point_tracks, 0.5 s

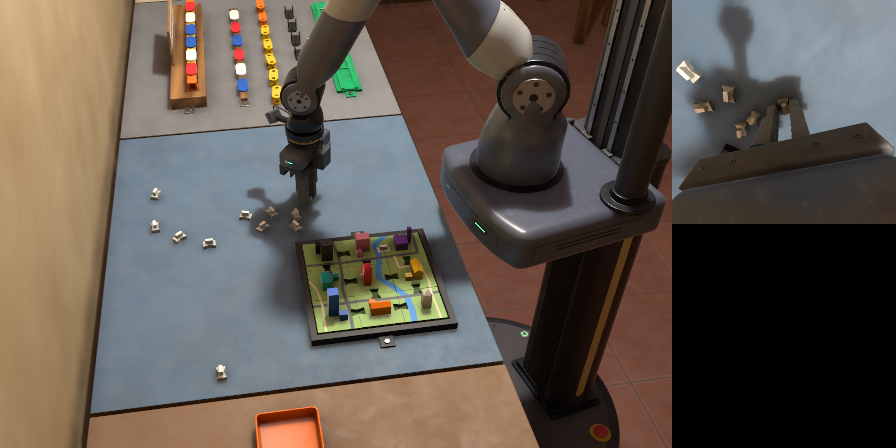R -55 -58 1460, 1 77 64, 47 -57 68, 18. Base. Camera 1768, -1 -76 -64
0: (304.0, 139.6, 1.383)
1: (301.2, 197.8, 1.447)
2: (311.0, 187.1, 1.473)
base: (0.000, 0.000, 0.000)

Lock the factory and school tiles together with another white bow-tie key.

0: (304.5, 140.1, 1.384)
1: (303.7, 195.8, 1.453)
2: (309.2, 189.7, 1.468)
